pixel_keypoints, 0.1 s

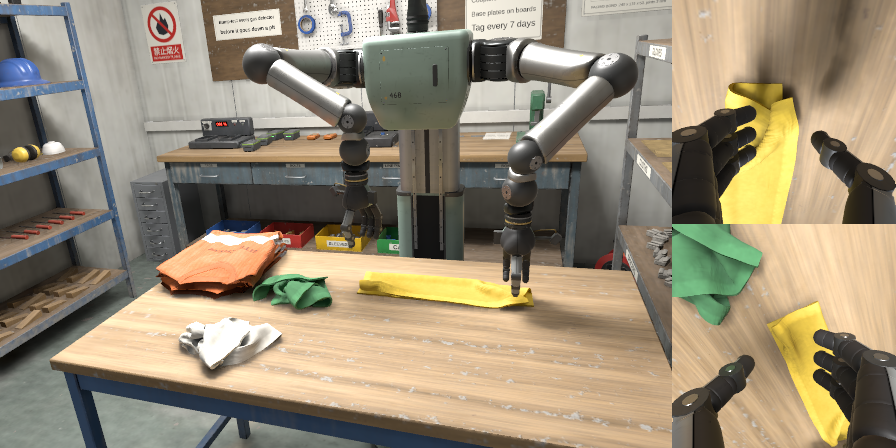R 66 34 1380, 8 94 33, 64 -30 71, 60, tips 0 -40 145, 23 38 147, 0 38 146, -23 38 147. L 435 142 1255, 8 94 33, -32 34 -89, 55, tips 0 37 145, 23 -36 147, 0 -36 147, -23 -36 147. Base. Camera 1449, -8 -94 -33

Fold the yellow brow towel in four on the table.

R520453500513526498533509502t500500500i500500500m500500500r500501500 L678521502676599505676581500i500500500m500500500r500500500 B500500500
